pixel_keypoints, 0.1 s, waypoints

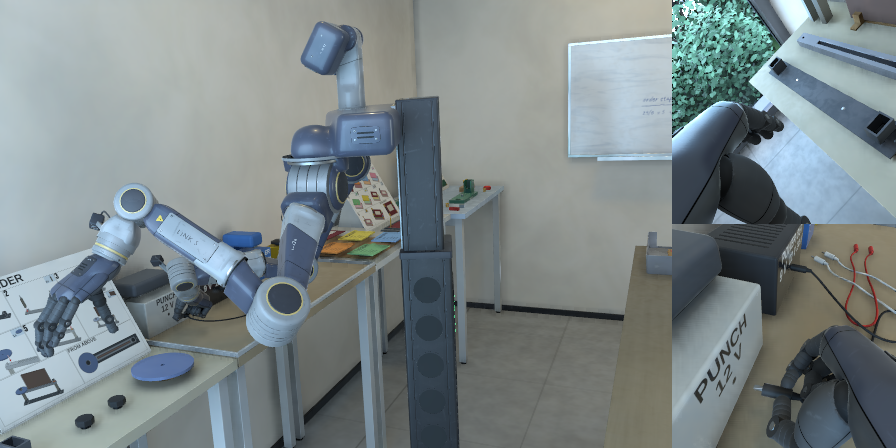R -417 258 1765, -41 81 43, 48 -21 85, 1, tips 18 35 106, 18 57 108, 7 44 65, -10 42 58, -22 41 53. L -428 186 1075, 0 98 22, 70 -16 69, 96, tips 15 12 123, 21 -106 124, 4 -106 125, -13 -107 122, -28 -104 102. Base. Camera 610, -7 -98 -20

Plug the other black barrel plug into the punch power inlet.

R361589501346641502349638498t501502499i501497498m500500501r500500501l501499501 L238562501277651501209680501 B500500500
